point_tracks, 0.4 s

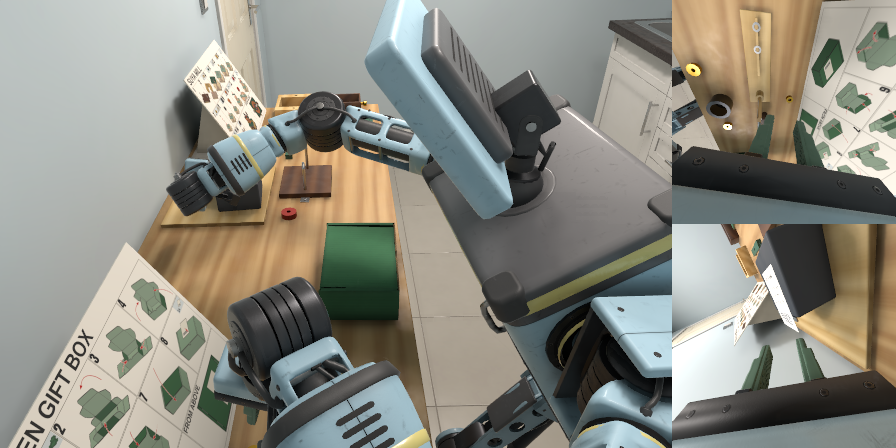R -321 -111 1261, -14 -24 96, -11 97 23, 34. L -76 223 612, -13 65 75, -97 -22 2, 28. Base. Camera 729, -4 -83 -56
0: (194.2, 185.2, 1.146)
1: (200.8, 165.3, 1.255)
2: (199.7, 187.8, 1.267)
10: (273.8, 370.4, 0.521)
11: (248.9, 410.8, 0.612)
12: (289.5, 420.3, 0.611)
base: (0.000, 0.000, 0.000)

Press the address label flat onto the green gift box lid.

0: (196.9, 209.5, 1.187)
1: (203.0, 176.6, 1.278)
2: (201.9, 196.7, 1.303)
10: (274.1, 370.5, 0.521)
11: (249.2, 410.9, 0.612)
12: (289.8, 420.5, 0.611)
